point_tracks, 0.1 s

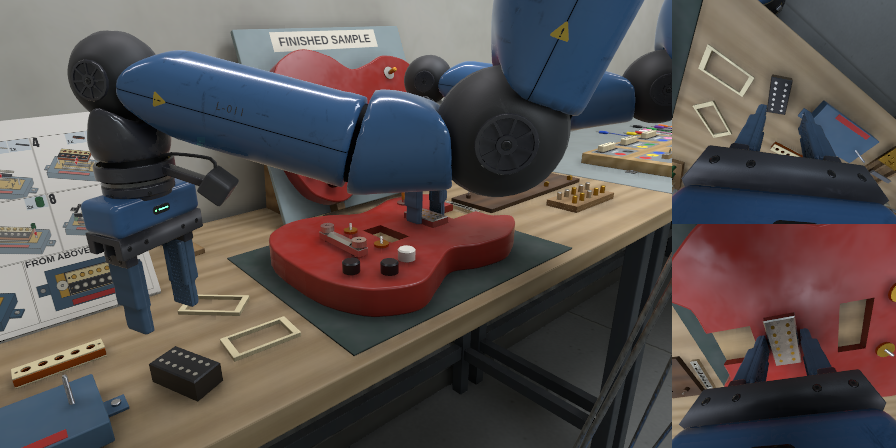R 158 -21 836, 5 94 35, -81 24 -53, 45. L -177 83 486, 5 94 35, -50 32 -80, 48. Base. Camera 340, -5 -94 -35
0: (425.9, 143.1, 0.795)
1: (437.6, 207.0, 0.854)
2: (411.2, 215.4, 0.819)
10: (139.7, 191.7, 0.445)
11: (134.3, 320.4, 0.459)
12: (187.2, 289.8, 0.514)
base: (0.000, 0.000, 0.000)

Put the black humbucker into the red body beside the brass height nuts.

0: (427.9, 131.0, 0.791)
1: (439.5, 196.0, 0.850)
2: (413.1, 203.9, 0.815)
10: (145.3, 208.9, 0.452)
11: (139.9, 335.3, 0.466)
12: (191.5, 303.5, 0.520)
